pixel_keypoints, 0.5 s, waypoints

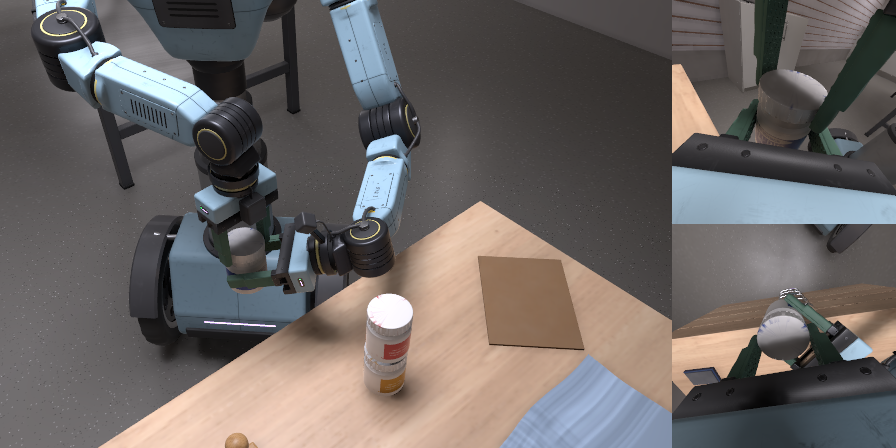R -139 33 962, 1 74 67, 71 -48 52, 63. L -150 63 993, -97 14 21, 7 -67 74, 63. Camera 838, -1 -74 -67

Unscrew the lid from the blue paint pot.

R400439500383555496432508504 L477544500408534496399583504
